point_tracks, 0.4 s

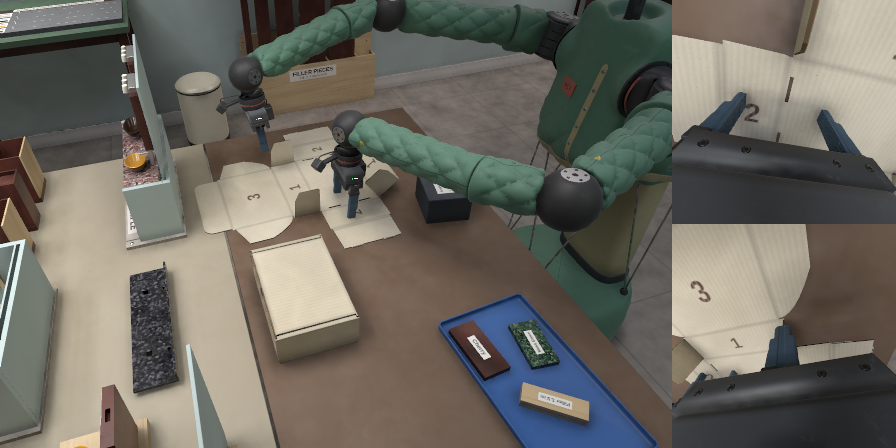R -200 -216 1452, 15 81 57, -30 -52 80, 0. L 21 -60 1342, -6 77 63, -32 -61 72, 100. Base. Camera 845, -2 -76 -65
0: (253.1, 105.6, 1.383)
1: (264.0, 147.2, 1.443)
2: (262.7, 144.3, 1.460)
10: (346.7, 160.2, 1.266)
11: (335.9, 186.6, 1.385)
12: (351.2, 213.7, 1.298)
base: (0.000, 0.000, 0.000)

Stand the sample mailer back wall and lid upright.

0: (264.9, 102.6, 1.388)
1: (272.2, 144.9, 1.448)
2: (270.8, 142.0, 1.464)
10: (347.1, 164.5, 1.275)
11: (336.5, 190.4, 1.394)
12: (351.3, 217.6, 1.307)
base: (0.000, 0.000, 0.001)
